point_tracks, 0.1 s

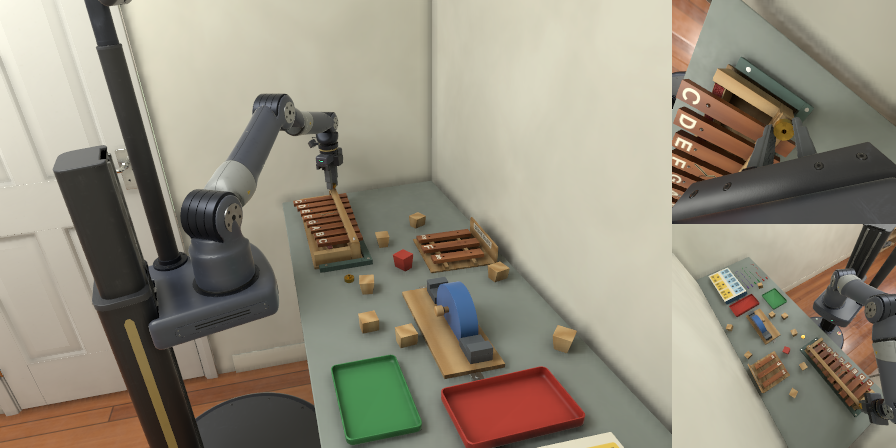R -13 -142 1712, 9 89 45, 48 -44 76, 27. Base. Camera 737, -9 -89 -45
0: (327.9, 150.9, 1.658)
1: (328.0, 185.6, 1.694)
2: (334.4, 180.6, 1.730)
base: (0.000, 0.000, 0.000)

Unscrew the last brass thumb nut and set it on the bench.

0: (327.9, 150.9, 1.658)
1: (331.0, 185.2, 1.694)
2: (331.4, 181.1, 1.729)
